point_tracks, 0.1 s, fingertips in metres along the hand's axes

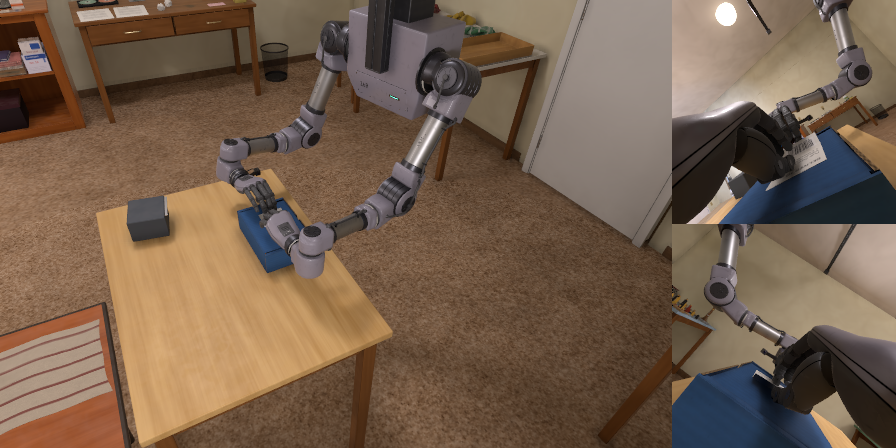R -200 -46 1377, 49 87 -5, 42 -29 -86, 17, tips 14 30 124, 22 62 126, 5 61 125, -12 62 122, -31 63 109. L -172 4 1333, -41 6 91, 36 93 10, 6, tips 17 -40 123, 22 -61 125, 5 -62 125, -12 -62 122, -31 -63 109. Base. Camera 1702, 2 -77 -64
0: (250.6, 173.7, 1.383)
1: (267.7, 209.6, 1.393)
2: (271.2, 205.8, 1.361)
3 thumb: (0.014, 0.030, 0.124)
4 index: (0.022, 0.062, 0.126)
5 middle: (0.005, 0.061, 0.125)
6 ring: (-0.012, 0.062, 0.122)
7 little: (-0.031, 0.063, 0.109)
10: (289.6, 222.0, 1.224)
11: (278.2, 228.6, 1.334)
12: (274.9, 220.4, 1.332)
13 thumb: (0.017, -0.040, 0.123)
14 index: (0.022, -0.061, 0.125)
15 middle: (0.005, -0.062, 0.125)
16 ring: (-0.012, -0.062, 0.122)
17 little: (-0.031, -0.063, 0.109)
base: (0.000, 0.000, 0.000)

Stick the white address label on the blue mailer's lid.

0: (253.9, 169.9, 1.394)
1: (267.2, 206.9, 1.398)
2: (269.5, 204.0, 1.367)
3 thumb: (0.017, 0.033, 0.123)
7 little: (-0.032, 0.063, 0.109)
10: (290.9, 223.7, 1.229)
11: (282.2, 236.7, 1.341)
12: (273.7, 215.9, 1.335)
13 thumb: (0.011, 0.001, 0.124)
